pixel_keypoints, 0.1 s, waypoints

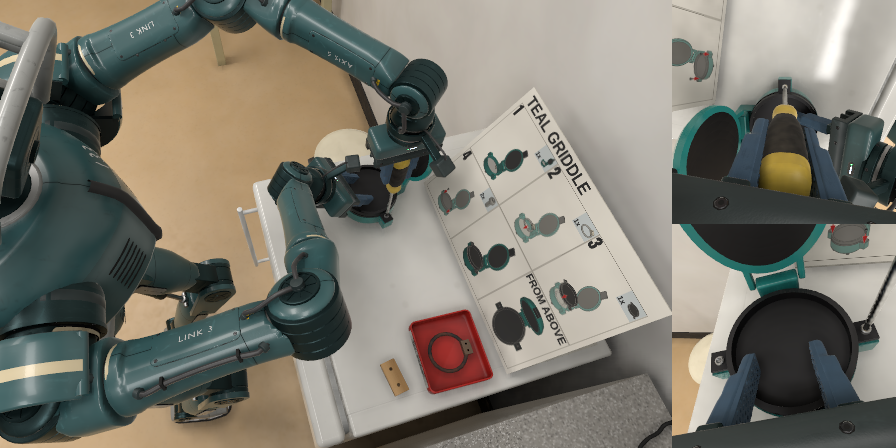R 47 -71 963, 59 -2 80, 51 79 -36, 45. L 104 -87 820, -3 44 90, -95 26 -16, 29. Base. Camera 1743, 4 -43 -90

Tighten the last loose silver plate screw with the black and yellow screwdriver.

R487448508513434508530470509 L573360506554423510567424501 B500500500
